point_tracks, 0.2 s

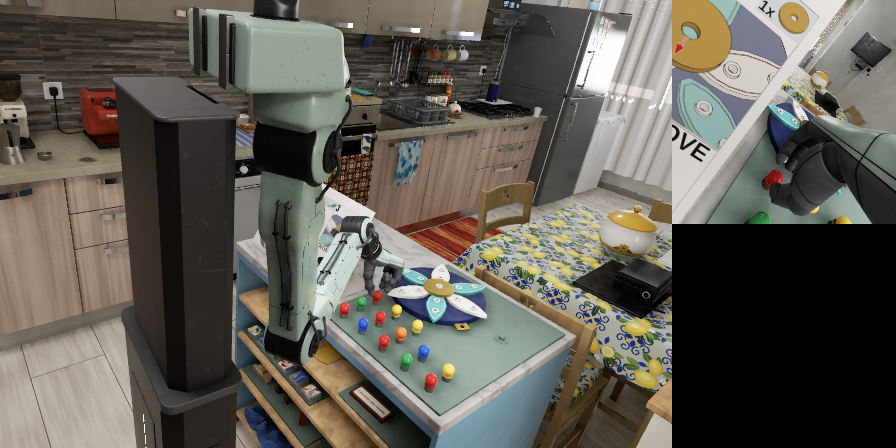R 122 185 1391, -7 89 45, 80 -22 56, 29, tips 20 33 148, 31 80 149, 8 82 149, -13 48 76. Base. Camera 812, 11 -90 -43
0: (382.2, 251.2, 1.337)
1: (371.1, 289.8, 1.378)
2: (383.7, 284.8, 1.405)
3: (0.020, 0.033, 0.148)
4: (0.031, 0.080, 0.149)
5: (0.008, 0.082, 0.149)
6: (-0.013, 0.048, 0.076)
base: (0.000, 0.000, 0.000)

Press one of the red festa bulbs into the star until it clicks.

0: (381.1, 256.6, 1.344)
1: (369.6, 295.0, 1.384)
2: (383.3, 289.5, 1.413)
3: (0.020, 0.030, 0.149)
4: (0.031, 0.082, 0.150)
5: (0.008, 0.083, 0.150)
6: (-0.013, 0.048, 0.080)
